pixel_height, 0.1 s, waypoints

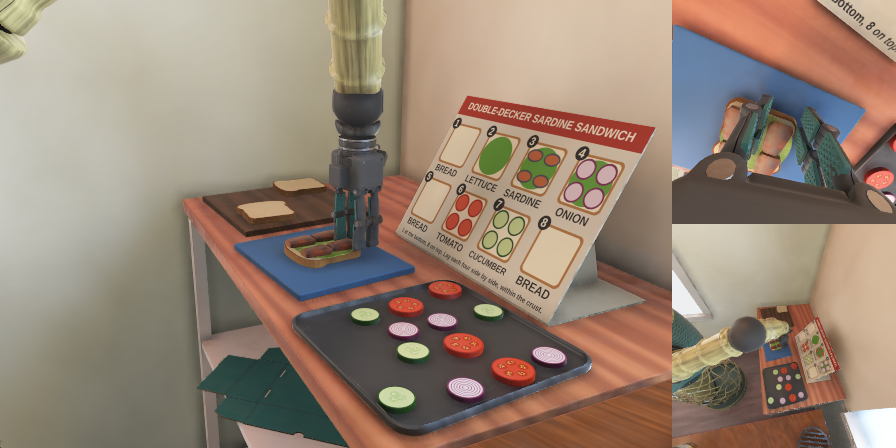R 35 348 992, 0 100 1, 61 1 -80, 40. Base. Camera 394, 0 32 95, 100 0 0

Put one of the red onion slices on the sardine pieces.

R355227058500500500500 B500500500
